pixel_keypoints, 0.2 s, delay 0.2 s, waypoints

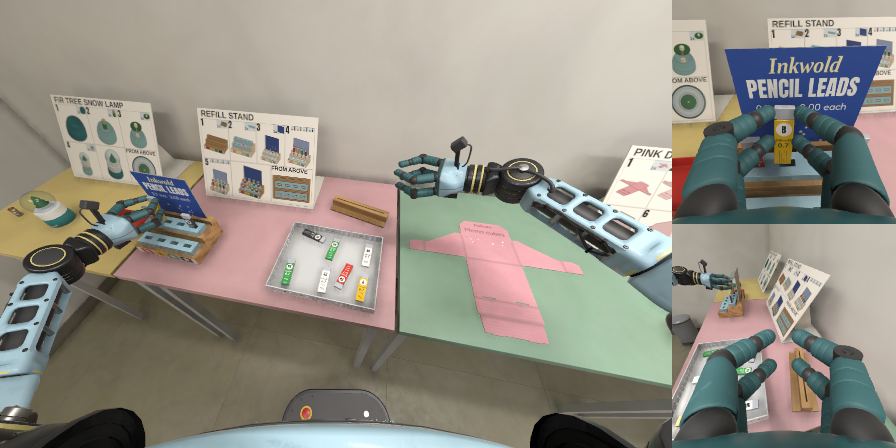R 162 -119 542, -86 -17 48, 44 -71 55, 16, tips 19 -16 131, 19 16 131, -19 16 132, -19 -16 131. L -510 -49 618, 24 -61 75, 97 21 -14, 18, tips 19 18 130, 19 -17 131, -19 -17 130, -19 17 131. Base. Head 1 49. Camera 584, 0 -65 -76

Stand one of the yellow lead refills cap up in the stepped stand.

R621430500563433496568418504t500499500i500501500m500500500r500500500 L273515503320474505313472502t500496499i500507498m500507498r500493498 B500500500
